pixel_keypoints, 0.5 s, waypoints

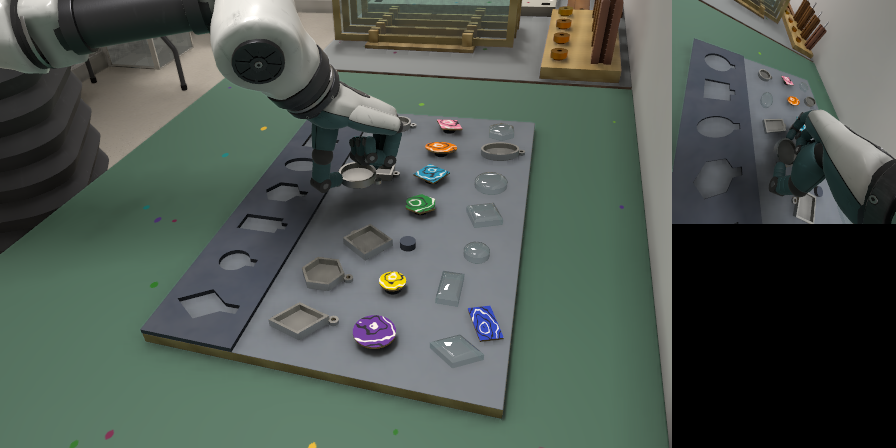R 24 -50 655, 8 81 58, 81 -39 43, 23, tips 17 20 106, 17 73 107, 6 44 65, -10 41 58, -22 41 53. Base. Camera 380, -8 -81 -59

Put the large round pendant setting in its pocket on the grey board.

R498231630497374623515363611t499502499i501496499m500500499r500500500l500500500 B500500500
